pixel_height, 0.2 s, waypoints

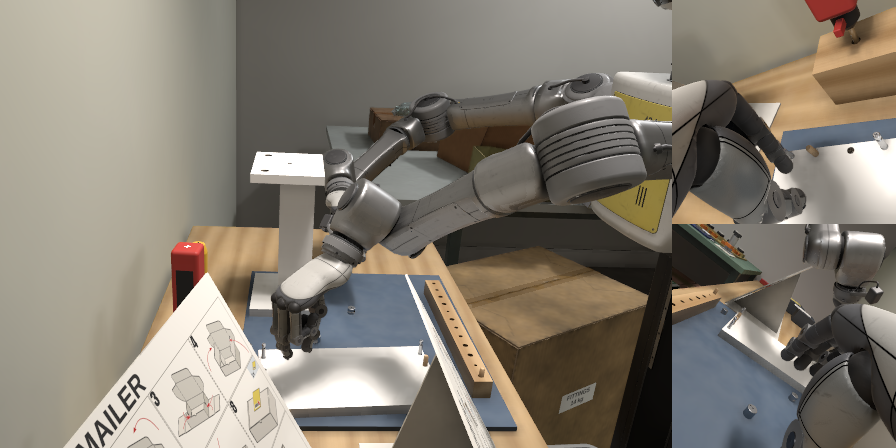R 62 496 1147, 4 88 -47, 11 -48 -87, 98, tips 9 -6 134, 25 109 135, 7 108 136, -11 109 131. L -30 503 813, 1 100 -5, 79 2 61, 7, tips 16 -34 134, 16 -68 136, 7 -47 80, -11 -44 71. Base. Camera 590, 2 35 94, 100 -6 0

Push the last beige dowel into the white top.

R352256095500500500501t500499500m500500500r500500500 L314345087497519500501t500500500i500500500m500500500r500500500 B500500500
